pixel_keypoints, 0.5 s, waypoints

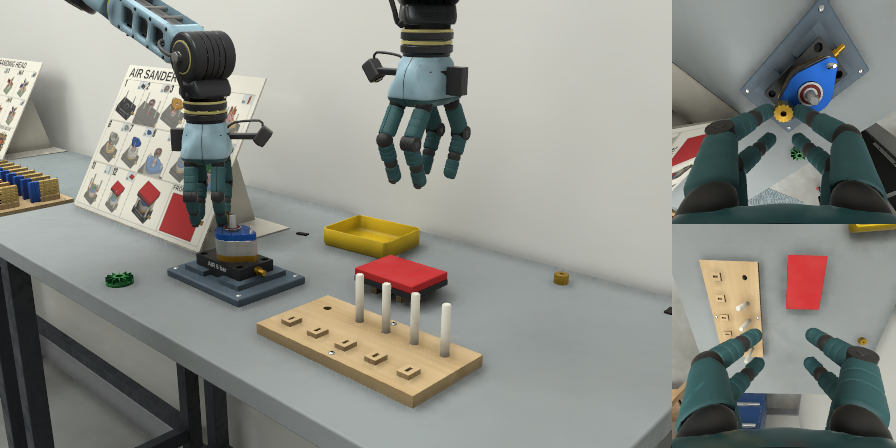R 104 -65 855, 0 96 29, 68 -22 70, 44, tips 18 -30 131, 19 30 131, -19 31 131, -19 -31 131. L -180 -16 1028, -1 95 30, 1 30 -95, 18, tips 18 17 131, 19 -18 132, -19 -17 131, -19 17 131. Base. Camera 1258, -1 -96 -29

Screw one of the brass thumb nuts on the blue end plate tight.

R588265499569424501600411500t501499500i500501500m500500500r500500500 L376356515375479528389476502t500488495i500521491m500518492r500482492 B500500500
